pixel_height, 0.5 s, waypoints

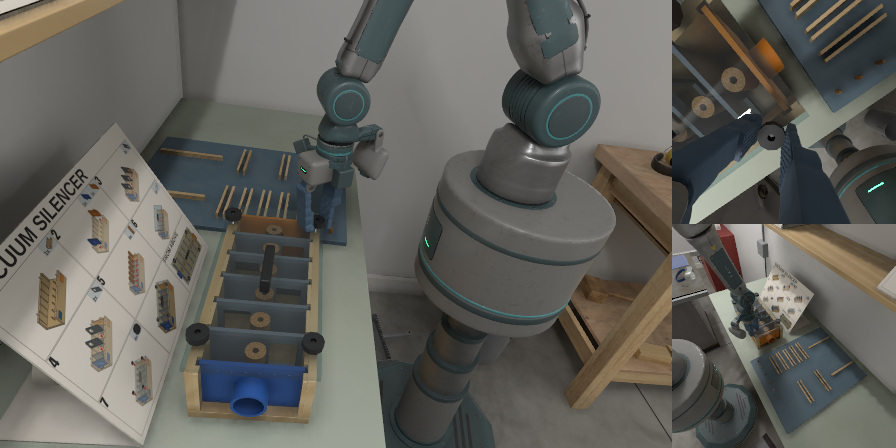R 45 495 695, -1 100 1, 81 0 59, 29. Base. Camera 621, 8 58 81, 99 -14 0

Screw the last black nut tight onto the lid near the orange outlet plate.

R322224127499634500491 B500500500
